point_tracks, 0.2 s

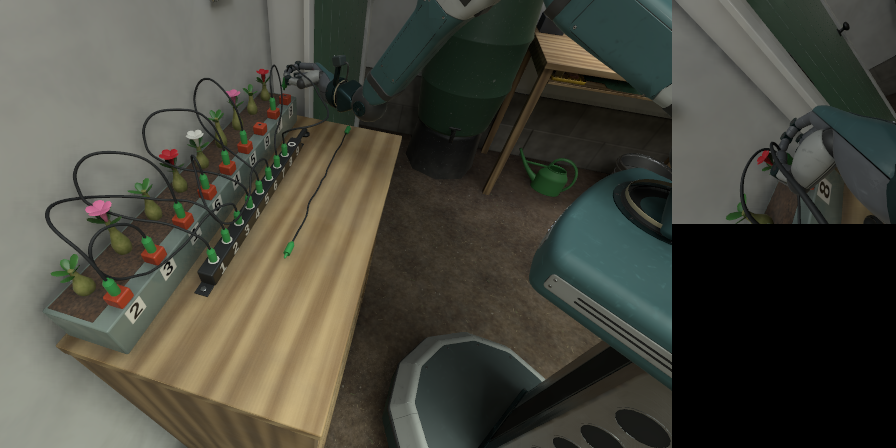R -126 -353 802, -100 -3 8, 8 -70 71, 0, tips 19 38 107, 21 52 108, 7 45 63. Base. Camera 1335, 6 -69 -72
0: (332.3, 74.7, 0.793)
1: (281.3, 76.3, 0.795)
2: (282.9, 73.1, 0.810)
3: (0.019, 0.038, 0.107)
4: (0.021, 0.052, 0.108)
5: (0.007, 0.045, 0.063)
base: (0.000, 0.000, 0.000)

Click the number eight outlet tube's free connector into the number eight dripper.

0: (331.3, 71.5, 0.788)
1: (280.6, 76.6, 0.796)
2: (282.3, 73.6, 0.811)
3: (0.019, 0.046, 0.103)
4: (0.021, 0.045, 0.104)
base: (0.000, 0.000, 0.001)
